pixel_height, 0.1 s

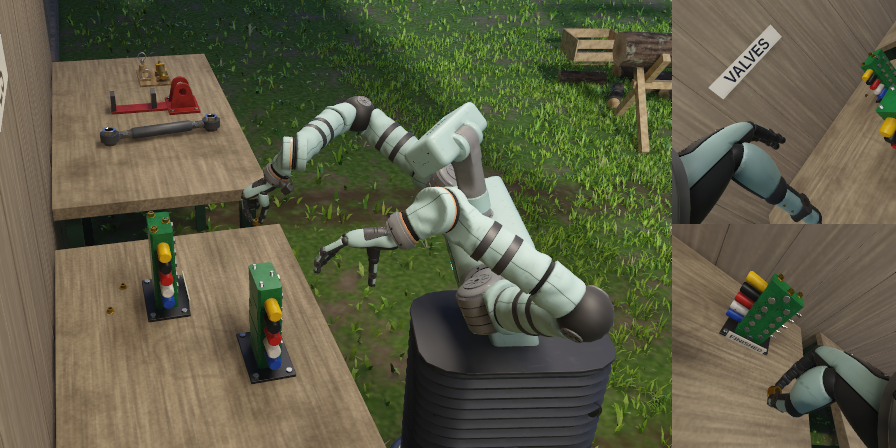R -154 962 1647, 5 100 1, -99 4 16, 2, tips 13 29 105, 13 50 105, 5 38 53. L 48 758 1123, -33 94 -2, 94 33 4, 81, tips 13 11 103, 20 -88 105, 5 -90 105. Base. Camera 1157, 2 51 86, 100 -4 0

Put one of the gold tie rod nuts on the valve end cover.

R259217220499485502498t501511496i502489496m500500500 L345273400t500500500i500498499m500500500 B500500500
